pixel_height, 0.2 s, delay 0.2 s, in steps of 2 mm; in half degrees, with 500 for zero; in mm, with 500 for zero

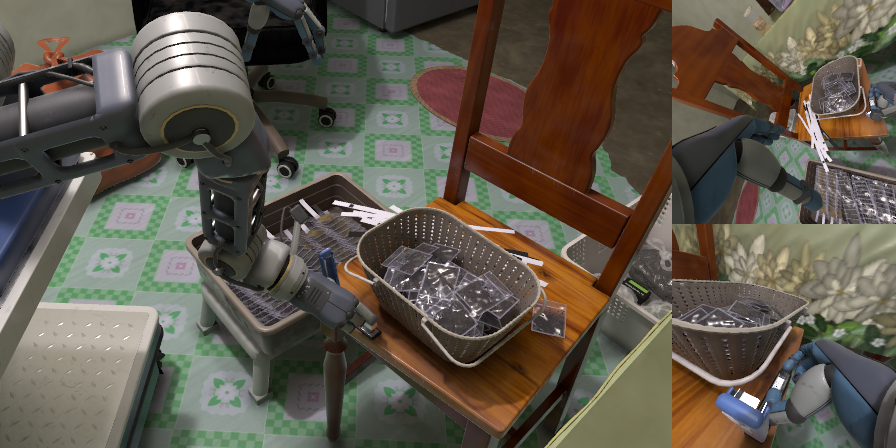R 46 721 623, 51 79 35, 67 -12 -73, 19, tips 14 17 90, 14 59 92, 5 37 57, -8 35 51. L -70 424 831, 0 100 0, -100 0 4, 81, tips 13 10 103, 18 -89 104, 3 -89 105, -11 -90 102. Camera 1195, 1 66 75, 100 -1 0

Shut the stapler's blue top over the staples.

R349311247504498492499t500501500i500501500m500500504r500499504 L281055385500500500500
